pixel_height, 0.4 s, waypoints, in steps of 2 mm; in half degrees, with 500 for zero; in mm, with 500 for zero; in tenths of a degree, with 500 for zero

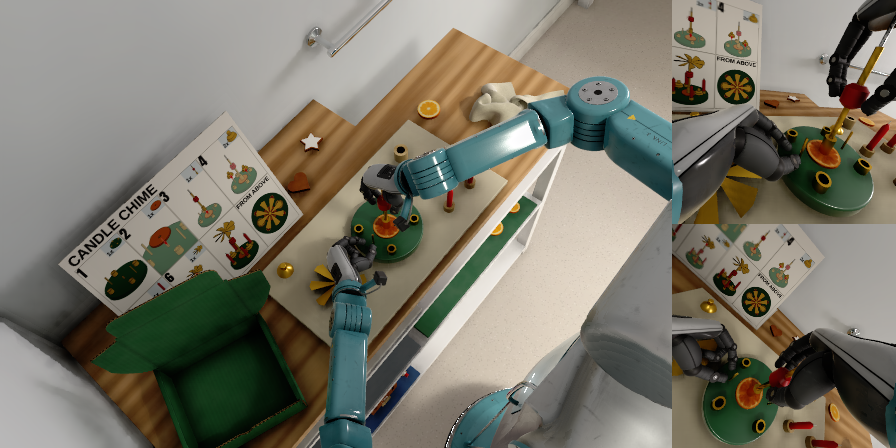R -30 1037 580, 0 100 1, -74 0 67, 31, tips 14 23 125, 24 69 125, 6 70 125. L -75 1137 533, 51 59 63, 77 3 -64, 3, tips 20 -34 123, 18 -59 123, 6 -44 73. Base. Camera 2027, -11 88 46, 99 12 0

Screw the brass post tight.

R383201495499412500499t501500500i500500500m500499500 L366251435495500500511t495507502i497494502m500500500
